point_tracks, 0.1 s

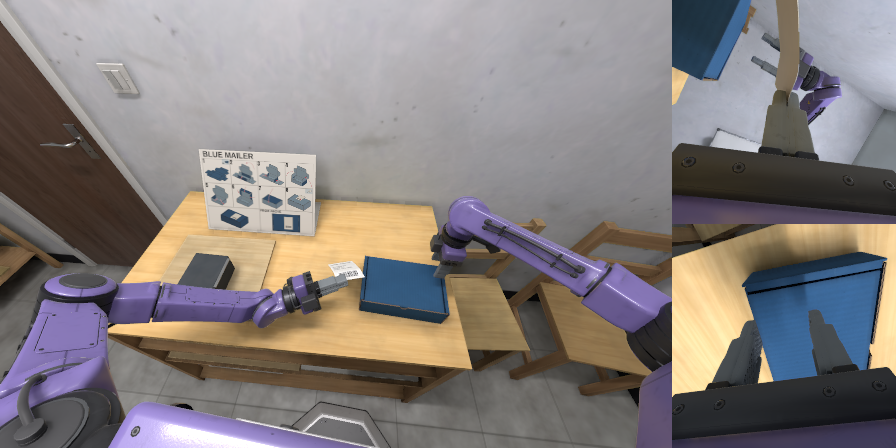R 294 119 698, 0 67 75, -16 74 -66, 48. L 16 151 647, 94 -29 15, -19 -86 -47, 0. Base. Head 9 48. Camera 732, 0 -67 -74
0: (452.7, 238.7, 0.609)
1: (436.4, 254.9, 0.721)
2: (439.2, 275.0, 0.676)
10: (297.4, 295.2, 0.629)
11: (340.5, 277.1, 0.642)
12: (341.8, 282.8, 0.651)
base: (0.000, 0.000, 0.000)
head: (0.157, 0.839)

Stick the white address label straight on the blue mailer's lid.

0: (452.9, 238.8, 0.609)
1: (436.5, 254.9, 0.720)
2: (439.2, 275.0, 0.676)
10: (322.8, 281.8, 0.637)
11: (368.6, 279.4, 0.640)
12: (367.6, 284.6, 0.652)
